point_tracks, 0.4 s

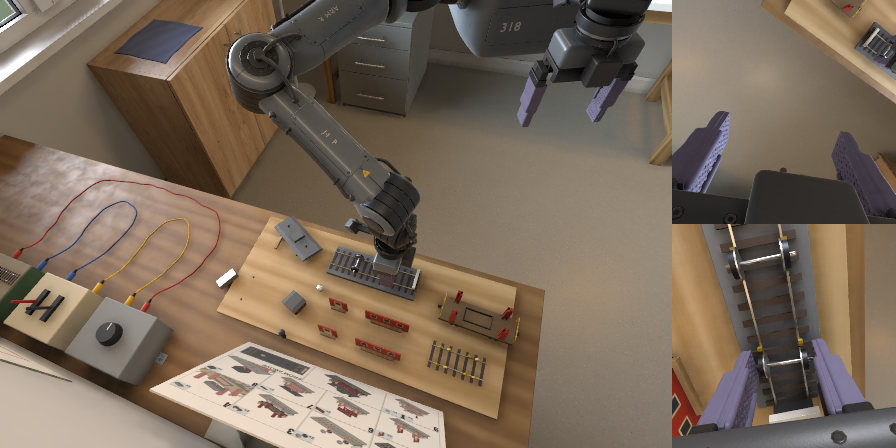R 123 104 839, 11 50 86, 36 -82 44, 49. L 342 -170 572, 9 55 83, -100 5 7, 94. Base. Camera 1611, -9 -55 -83
0: (390.6, 245.4, 0.736)
1: (385.2, 283.4, 0.823)
2: (394.3, 256.3, 0.854)
10: (598.3, 35.7, 0.473)
11: (520.9, 114.5, 0.576)
12: (598.3, 108.9, 0.569)
base: (0.000, 0.000, 0.000)

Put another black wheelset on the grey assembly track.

0: (390.0, 247.5, 0.738)
1: (383.9, 287.2, 0.824)
2: (394.3, 256.2, 0.859)
10: (598.4, 35.7, 0.473)
11: (520.9, 114.5, 0.576)
12: (598.3, 108.9, 0.569)
